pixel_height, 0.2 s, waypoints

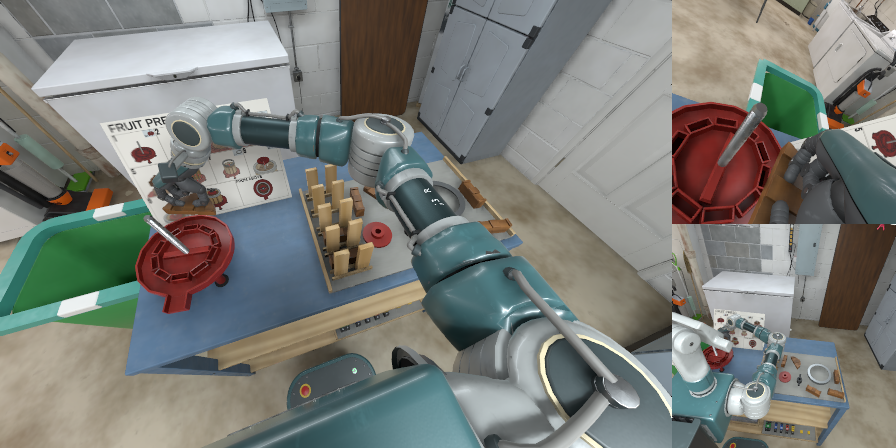R -346 419 343, 1 100 -6, -100 1 1, 10, tips 18 30 106, 17 65 108, 6 45 62, -10 43 56, -22 42 51. Base. Head -18 55. Camera 586, 0 82 57, 100 0 0

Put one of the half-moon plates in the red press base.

R176219138500481501490t500509497i501491496m500500500r500500500l500500500 B500500500 E500500
